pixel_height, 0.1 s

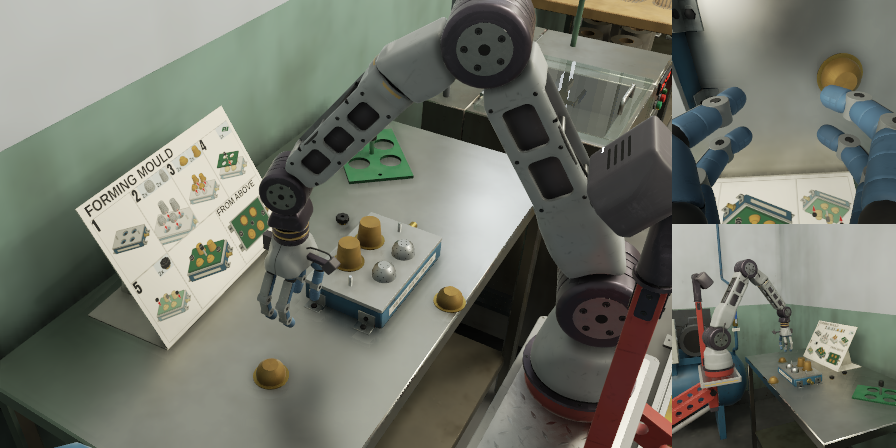R -72 868 938, -1 100 2, -52 1 -85, 57, tips 19 -37 146, 18 36 146, -18 37 146, -18 -37 146. Base. Camera 981, 0 60 80, 100 0 0

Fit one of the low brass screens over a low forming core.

R276324104498500500501t500500500i500500500m500501500r500500500 B500500500
